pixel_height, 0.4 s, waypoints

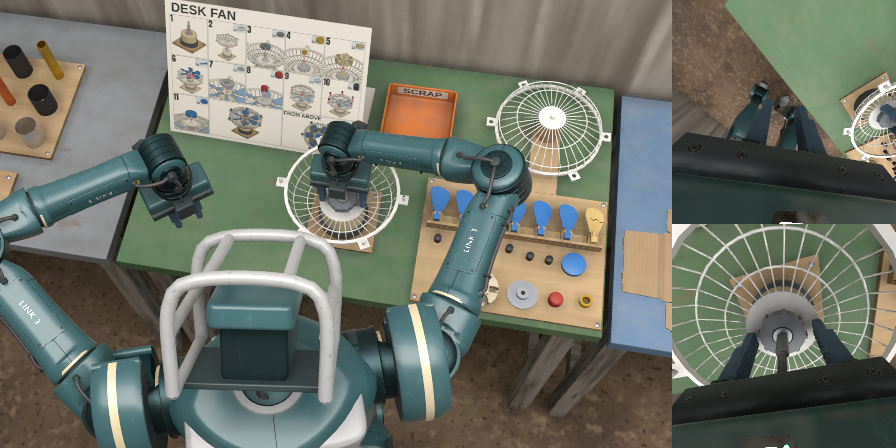R -41 1485 766, 0 100 0, 98 0 -19, 69. L -314 1346 663, -1 100 1, 88 0 47, 29. Base. Camera 1574, -3 90 43, 100 4 0

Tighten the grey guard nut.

R342196089500402500500 L187215228
